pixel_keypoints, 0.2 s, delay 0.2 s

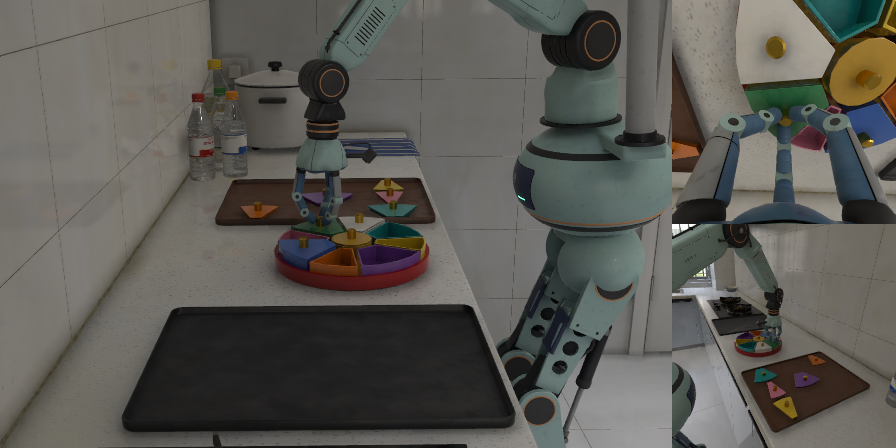R -28 -15 1521, -2 96 28, -38 25 -89, 11, tips 0 -12 146, 13 8 146, -13 7 146. Base. Camera 514, -1 -95 -30

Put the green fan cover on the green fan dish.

R485376501489466507479474495t500489501i507504500m493505500 B500500500
